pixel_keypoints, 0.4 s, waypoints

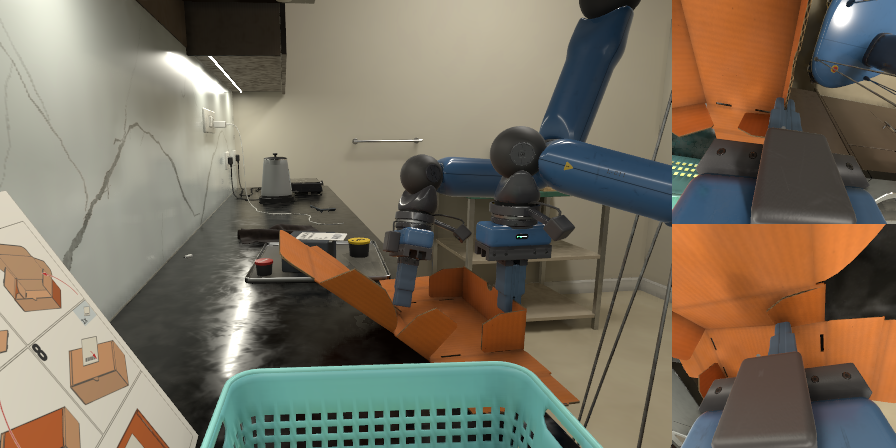R 116 132 797, -17 98 -9, -14 7 99, 0. L 261 119 687, 1 98 19, 99 -4 11, 2. Base. Camera 1167, -1 -98 -18

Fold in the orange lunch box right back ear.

R581489534573587532570586531 L674499501676615500665616501 B500500500
